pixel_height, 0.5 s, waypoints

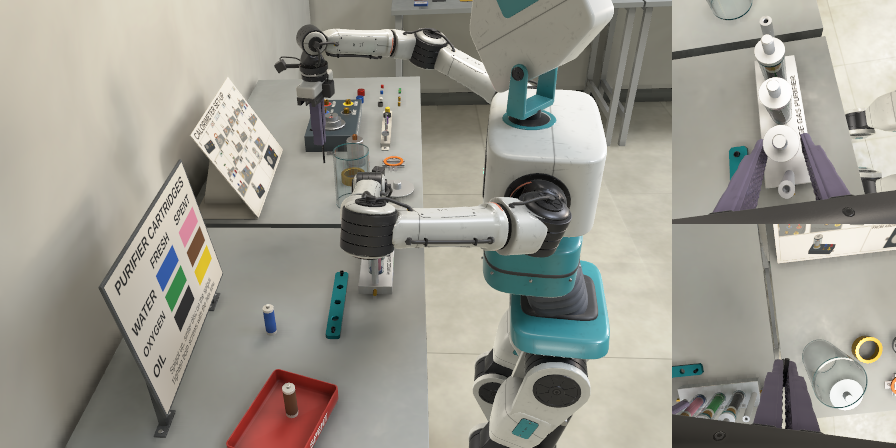R -87 741 1525, 0 100 0, 35 0 94, 4. L 39 903 1251, 4 91 42, 100 0 -10, 44. Base. Camera 995, -3 55 83, 100 6 0

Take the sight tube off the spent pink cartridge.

R319138254500500500496 L375253080500500500485 B500500500
